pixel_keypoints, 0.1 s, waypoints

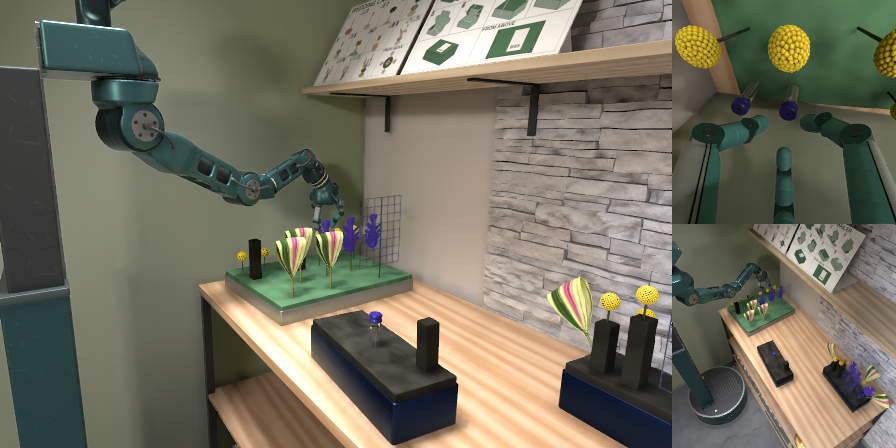R -42 0 1556, -4 84 53, -99 1 -10, 40, tips 0 -28 152, 25 14 153, -24 14 153. Base. Camera 489, 1 -98 -21

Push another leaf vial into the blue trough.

R488453500495499500479500501t500500500i499499500m501500499 B500500500
